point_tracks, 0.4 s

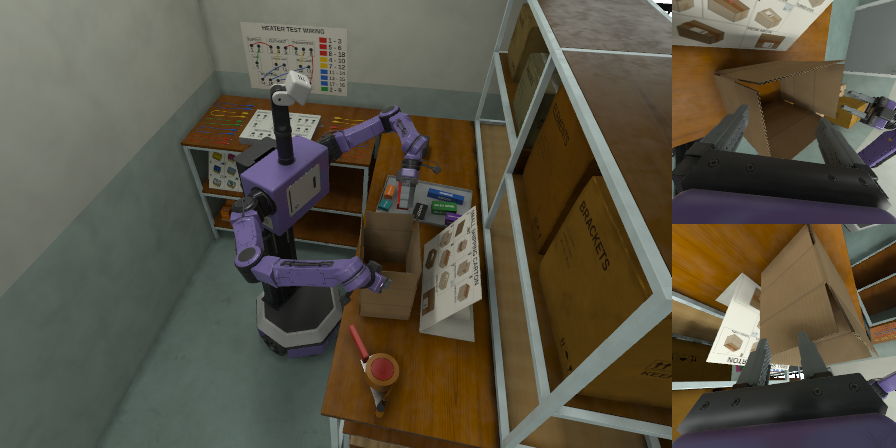R 138 171 1181, 46 20 87, -75 -43 50, 40. L 249 -69 1362, -11 99 10, -34 6 -94, 94. Base. Camera 1276, -1 -69 -72
0: (364.5, 275.7, 1.078)
1: (388.0, 283.8, 1.167)
2: (372.1, 273.9, 1.196)
10: (409.9, 169.2, 1.350)
11: (402.7, 203.6, 1.309)
12: (408.1, 203.1, 1.416)
base: (0.000, 0.000, 0.000)

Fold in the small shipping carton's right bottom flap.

0: (368.5, 283.6, 1.094)
1: (394.0, 290.7, 1.177)
2: (379.9, 278.7, 1.209)
10: (404.1, 170.8, 1.372)
11: (403.2, 204.7, 1.322)
12: (400.4, 204.5, 1.436)
